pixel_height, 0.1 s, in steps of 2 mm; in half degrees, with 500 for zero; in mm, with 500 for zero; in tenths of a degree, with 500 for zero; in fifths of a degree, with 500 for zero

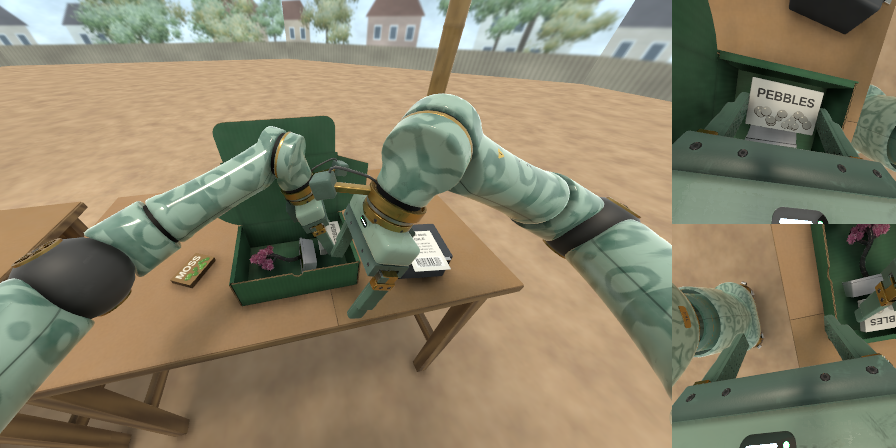R 17 285 197, -36 93 -8, -22 0 98, 98. L -19 359 365, 34 94 6, 20 0 -98, 84. Base. Head -12 42. Camera 1173, 0 67 74, 100 0 0

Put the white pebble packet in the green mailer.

R346276444 L326243390500500500496 B500500500
